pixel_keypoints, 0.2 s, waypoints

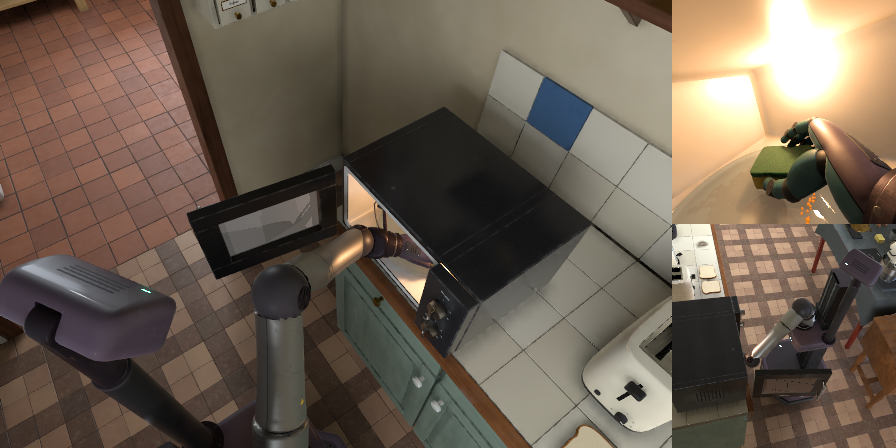R 278 42 1155, 70 -8 71, 70 29 -66, 58, tips 21 11 125, 21 87 126, 4 83 125, -12 83 122, -28 90 109. Camera 1042, -2 -59 -81

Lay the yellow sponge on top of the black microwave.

R566530502580513502604523509t499503500i500500500m500500500r500499500l500502499
